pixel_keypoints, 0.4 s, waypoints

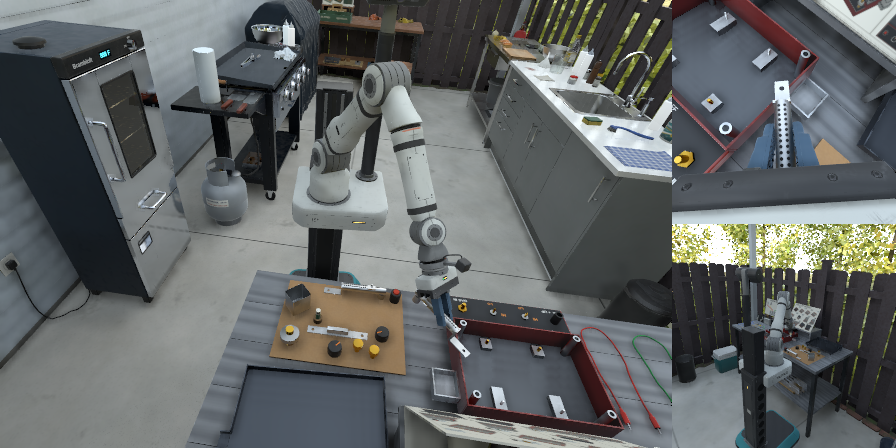R 270 236 884, 22 97 9, -75 23 -62, 20. Base. Camera 1726, 7 -77 -63

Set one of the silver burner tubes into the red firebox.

R640593487645668457639669476
